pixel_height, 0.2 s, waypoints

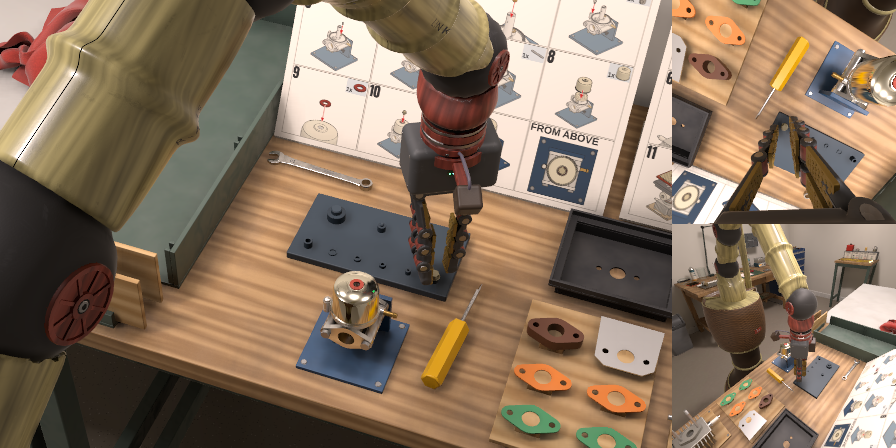R 127 896 830, 0 100 0, -99 0 -17, 18. Base. Camera 947, 1 71 70, 100 -2 0

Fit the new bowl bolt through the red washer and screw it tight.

R436259045499499499500 B500500500
